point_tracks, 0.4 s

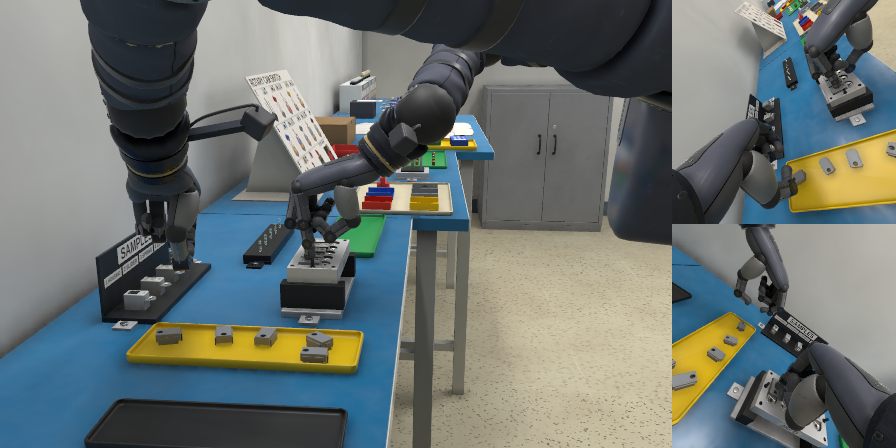R -32 33 868, -19 95 23, -97 -21 8, 0, tips 21 44 80, 17 46 124, 6 43 74, -10 40 66, -22 39 60. L -169 48 767, 1 97 26, 13 25 -96, 10, tips 18 -29 107, 17 -65 108, 6 -44 74, -10 -41 66, -21 -39 59. Base. Camera 331, -1 -97 -26
0: (327.5, 156.8, 0.841)
1: (317.1, 250.9, 0.867)
2: (301.8, 247.5, 0.869)
3: (0.021, 0.044, 0.080)
4: (0.017, 0.046, 0.124)
5: (0.006, 0.043, 0.074)
6: (-0.010, 0.040, 0.066)
7: (-0.022, 0.039, 0.060)
10: (177.4, 159.6, 0.736)
11: (183.3, 269.9, 0.752)
12: (185.6, 261.4, 0.781)
13: (0.018, -0.029, 0.107)
14: (0.017, -0.065, 0.108)
15: (0.006, -0.044, 0.074)
16: (-0.010, -0.041, 0.066)
17: (-0.021, -0.039, 0.059)
base: (0.000, 0.000, 0.000)

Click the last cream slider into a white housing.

0: (326.4, 153.6, 0.841)
1: (318.8, 247.9, 0.868)
2: (303.3, 244.9, 0.870)
4: (0.017, 0.050, 0.125)
10: (175.5, 160.4, 0.737)
11: (181.7, 270.6, 0.753)
12: (184.1, 262.1, 0.782)
15: (0.006, -0.044, 0.073)
